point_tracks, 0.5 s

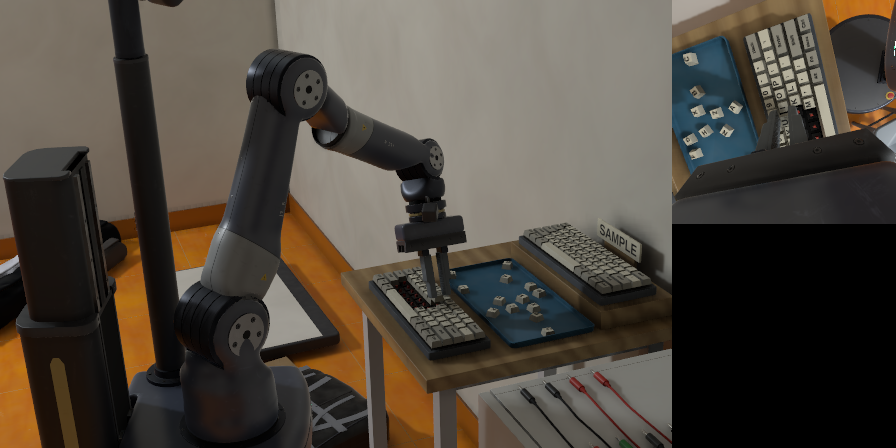R 176 112 1744, 16 99 3, -95 16 -27, 14. Camera 816, -6 -93 -37
0: (427.1, 219.5, 1.740)
1: (447.0, 286.8, 1.749)
2: (428.5, 290.4, 1.740)

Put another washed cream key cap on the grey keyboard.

0: (426.7, 225.4, 1.743)
1: (451.2, 291.5, 1.754)
2: (424.7, 297.0, 1.741)
